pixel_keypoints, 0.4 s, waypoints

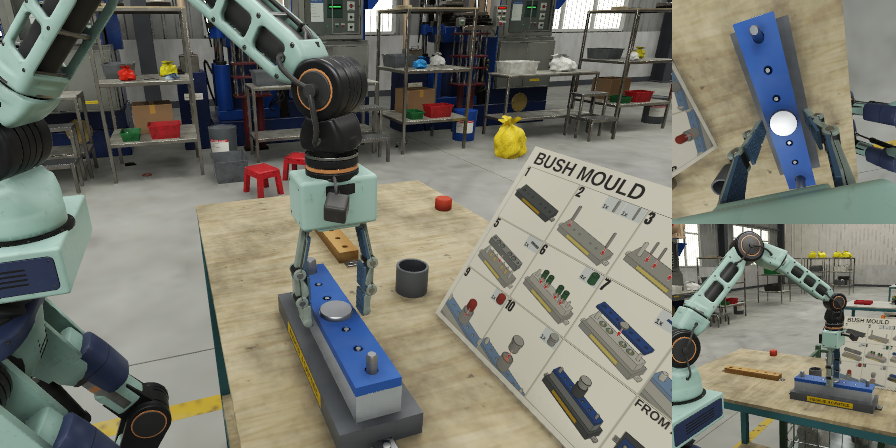R -1 107 636, 2 93 38, -95 14 -29, 68. Base. Camera 431, -1 -93 -38

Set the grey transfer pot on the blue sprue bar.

R497484495529600496468618496 B500499500
